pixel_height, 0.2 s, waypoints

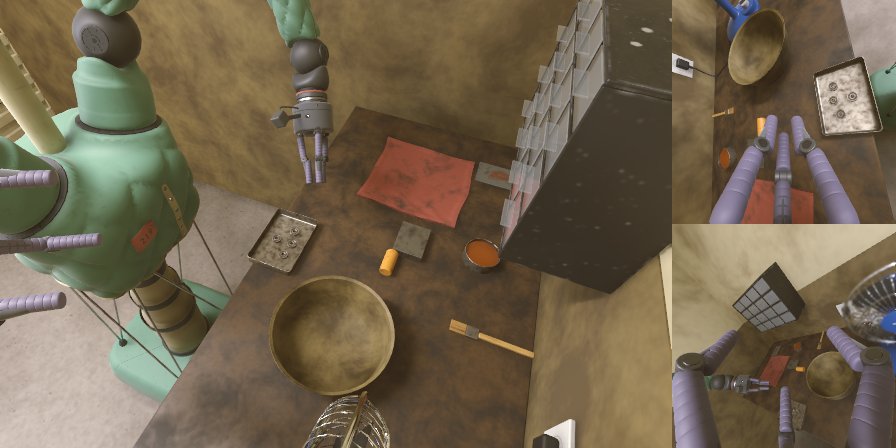R -226 289 210, 98 7 18, 18 12 -98, 102. L -26 582 588, 8 68 -73, -97 22 11, 20. Camera 767, 2 78 62, 100 -2 0

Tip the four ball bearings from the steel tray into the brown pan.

R075238478500500500500 L310200143516516510500
